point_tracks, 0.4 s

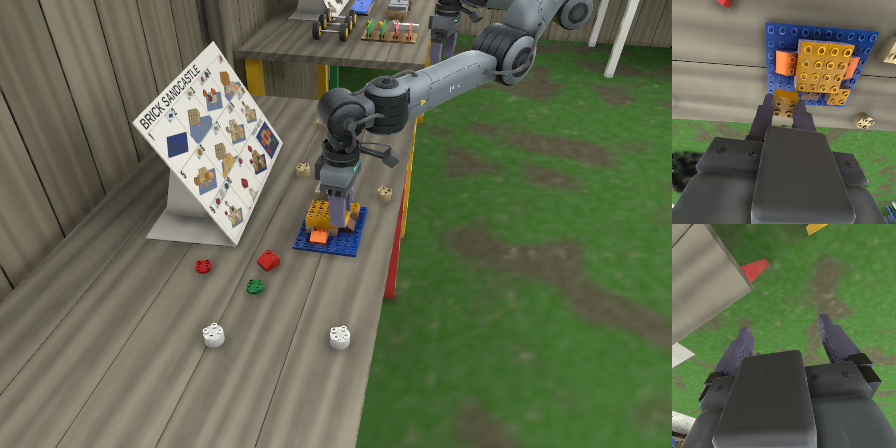R 304 -476 1447, 0 79 62, 53 -53 67, 94. L 9 -19 964, 0 78 62, 31 -59 74, 31. Base. Camera 660, 0 -79 -62
0: (446.5, 13.5, 1.372)
1: (432.9, 63.3, 1.409)
2: (448.3, 51.2, 1.485)
10: (340.4, 159.0, 0.889)
11: (343.9, 205.5, 0.983)
12: (335.8, 220.7, 0.946)
base: (0.000, 0.000, 0.000)

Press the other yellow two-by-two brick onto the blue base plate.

0: (446.3, 13.5, 1.372)
1: (432.7, 63.3, 1.408)
2: (448.1, 51.2, 1.484)
10: (345.8, 168.5, 0.902)
11: (345.9, 218.3, 0.984)
12: (344.0, 224.5, 0.968)
